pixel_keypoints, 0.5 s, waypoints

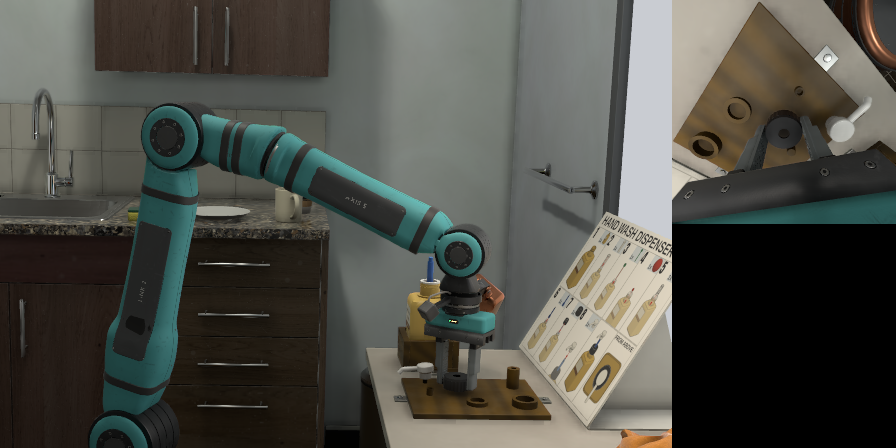R 207 266 1670, -3 99 15, -83 -11 54, 45. Camera 549, 3 -99 -16

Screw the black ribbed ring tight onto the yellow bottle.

R617513516630615526599613506
